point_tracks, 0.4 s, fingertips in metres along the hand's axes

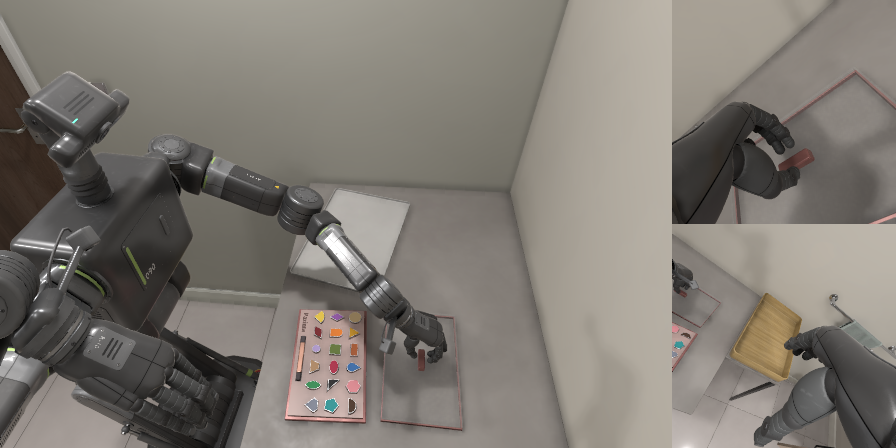R -211 206 548, 4 71 70, 98 11 -17, 96, tips 15 -12 123, 21 106 124, 4 106 125, -13 107 122, -28 104 102. L 204 309 1049, 4 71 70, -99 -6 12, 22, tips 15 -28 124, 24 -65 125, 7 -66 125, -10 -40 66, -21 -39 60. Base. Camera 1019, -4 -71 -70
0: (127.7, 338.3, 0.464)
1: (121.1, 382.2, 0.557)
2: (207.5, 398.3, 0.538)
3 thumb: (0.015, -0.012, 0.123)
4 index: (0.021, 0.106, 0.124)
5 middle: (0.004, 0.106, 0.125)
6 ring: (-0.013, 0.107, 0.122)
7 little: (-0.028, 0.104, 0.102)
10: (427.0, 325.8, 0.965)
11: (412.5, 353.1, 1.051)
12: (430.6, 354.8, 1.046)
13 thumb: (0.015, -0.028, 0.124)
14 index: (0.024, -0.065, 0.125)
15 middle: (0.007, -0.066, 0.125)
16 ring: (-0.010, -0.040, 0.066)
17 little: (-0.021, -0.039, 0.060)
base: (0.000, 0.000, 0.000)

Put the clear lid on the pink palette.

0: (127.8, 338.4, 0.463)
1: (121.2, 382.3, 0.557)
2: (207.6, 398.4, 0.538)
10: (426.9, 326.3, 0.970)
11: (412.4, 353.4, 1.057)
12: (430.5, 355.1, 1.052)
